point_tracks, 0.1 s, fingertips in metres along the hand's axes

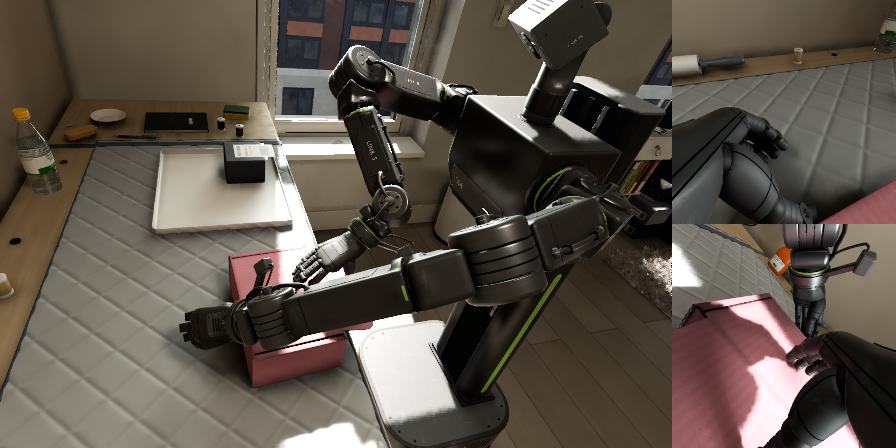R -21 124 754, -31 79 53, -80 9 -60, 81, tips 13 -14 101, 18 93 102, 3 93 103, -11 94 100, -24 91 83. L -211 162 694, -20 19 96, 97 -12 22, 57, tips 13 -5 104, 17 -74 105, 3 -74 105, -10 -75 102, -23 -77 91. Base. Camera 644, 13 -79 -60
0: (344.2, 239.3, 0.691)
1: (344.7, 283.1, 0.785)
2: (301.7, 292.9, 0.724)
3 thumb: (0.013, -0.014, 0.101)
4 index: (0.018, 0.093, 0.102)
5 middle: (0.003, 0.093, 0.103)
6 ring: (-0.011, 0.094, 0.100)
7 little: (-0.024, 0.091, 0.083)
10: (206.7, 317.8, 0.578)
11: (236.9, 311.5, 0.702)
12: (191.7, 319.1, 0.685)
13 thumb: (0.013, -0.005, 0.104)
14 index: (0.017, -0.074, 0.105)
15 middle: (0.003, -0.074, 0.105)
16 ring: (-0.010, -0.075, 0.102)
17 little: (-0.023, -0.077, 0.091)
base: (0.000, 0.000, 0.000)

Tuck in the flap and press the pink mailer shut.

0: (356.0, 245.7, 0.711)
1: (341.4, 291.4, 0.795)
2: (303.3, 293.0, 0.724)
3 thumb: (0.012, -0.014, 0.101)
10: (207.6, 318.8, 0.579)
11: (237.9, 312.2, 0.703)
12: (192.5, 319.9, 0.686)
13 thumb: (0.013, -0.004, 0.104)
